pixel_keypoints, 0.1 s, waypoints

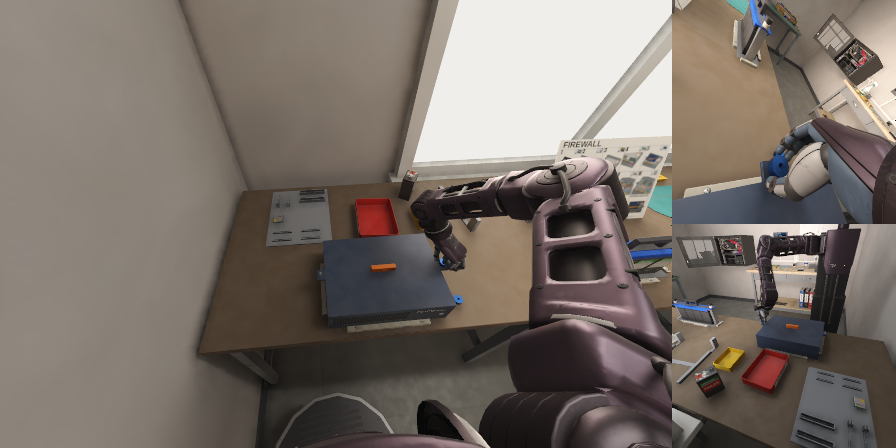R 309 107 659, 0 67 74, 82 42 -38, 28, tips 13 19 104, 20 59 105, 5 59 106, -8 34 55, -18 33 50. Base. Head -12 48. Camera 665, 0 -67 -74

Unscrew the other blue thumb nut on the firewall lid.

R623515501600551498614560503t500504500i499496500m500494499l501500500 B500499500 E501503
